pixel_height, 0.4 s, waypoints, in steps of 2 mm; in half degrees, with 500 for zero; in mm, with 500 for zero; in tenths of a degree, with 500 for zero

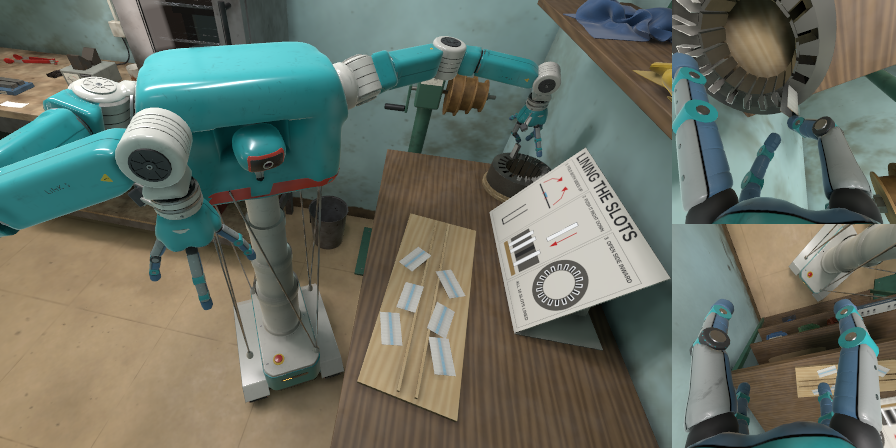R -196 421 322, 0 100 0, 95 0 31, 126, tips 0 -73 123, 72 0 123, 0 72 123, -72 0 123. L 647 553 975, 19 97 16, -97 21 -11, 15, tips 0 14 124, 96 0 108, 0 -14 124, -96 0 108. Base. Camera 1605, 2 71 71, 100 -3 0

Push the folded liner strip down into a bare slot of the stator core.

R204263592500500500500t500500500i500500500m500500500r500500500 L523139522500500500501t500500500i499500500m500500500r500500500 B500500500
